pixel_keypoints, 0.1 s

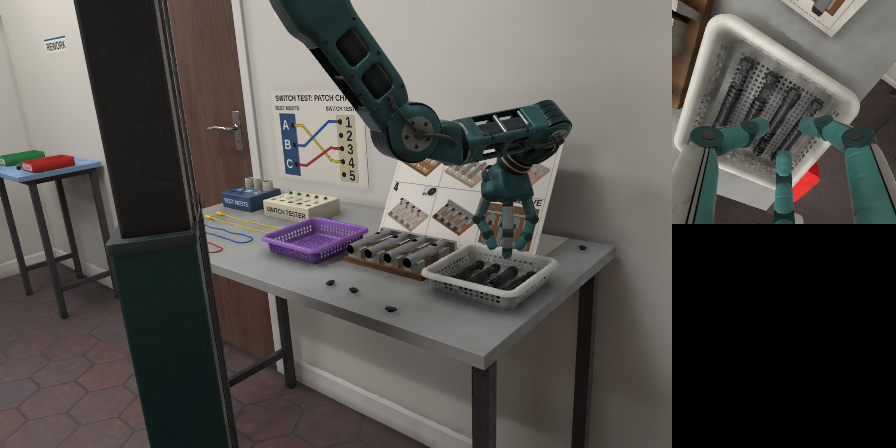R 326 40 1068, 8 95 29, 72 15 -67, 39, tips 0 -27 152, 24 14 152, -25 14 153. Base. Camera 458, -8 -95 -29

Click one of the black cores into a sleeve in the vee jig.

R669443502656530500681538503t500501500i499500500m502499500 B500500500
